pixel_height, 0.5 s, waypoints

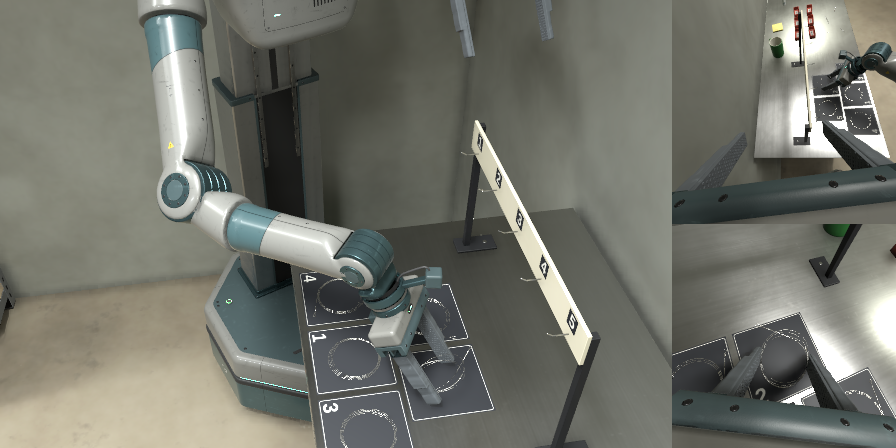R 145 958 700, 47 87 -18, -36 0 -93, 75. L 271 563 1077, 20 83 -52, -96 7 -26, 128. Camera 976, -1 67 75, 100 2 0

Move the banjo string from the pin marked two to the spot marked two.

R437375018500500500509
